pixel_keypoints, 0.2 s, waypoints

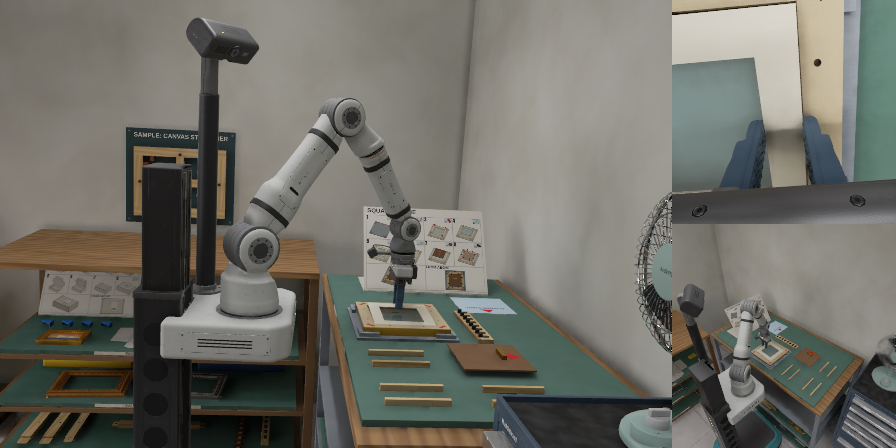R 179 227 1829, -7 98 21, -7 -21 97, 28. Base. Camera 567, 5 -99 -16

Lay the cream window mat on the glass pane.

R563557500562620502559613497 B500500500
